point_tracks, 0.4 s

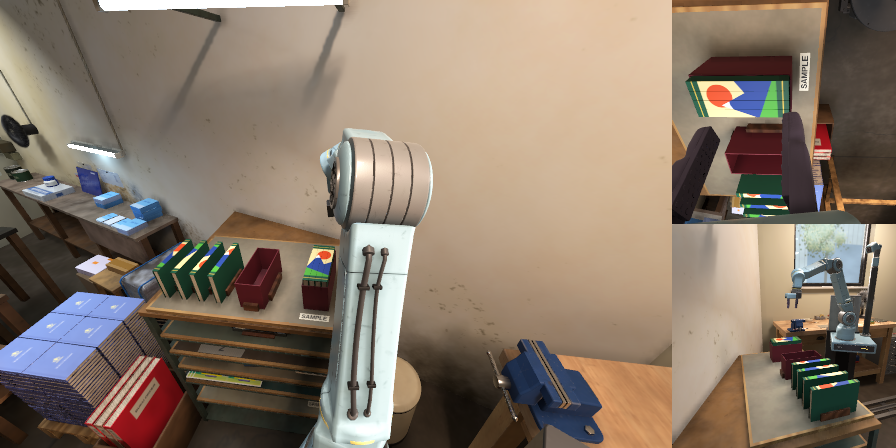R 25 20 708, 7 83 56, 6 56 -83, 50. Camera 735, 0 -85 -52
0: (341.8, 191.0, 0.641)
1: (343.2, 223.1, 0.737)
2: (345.4, 238.0, 0.679)

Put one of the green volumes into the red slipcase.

0: (299.4, 199.5, 0.679)
1: (303.8, 228.3, 0.777)
2: (310.1, 241.1, 0.727)
